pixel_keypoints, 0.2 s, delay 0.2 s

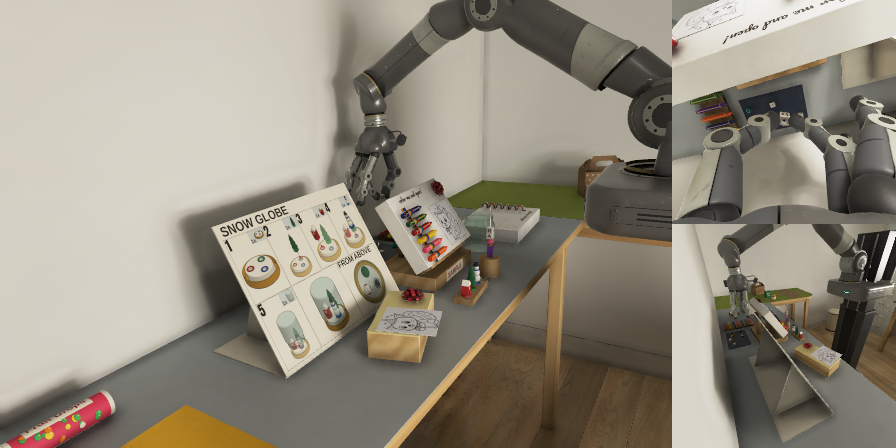R 121 -89 1436, 9 97 21, -80 20 -57, 10, tips 0 -17 175, 30 95 176, 0 16 177, -30 95 177. Camera 518, -6 -96 -27

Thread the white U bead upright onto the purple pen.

R562341465568408465564410467t500508497i500500500m500487495r500500500
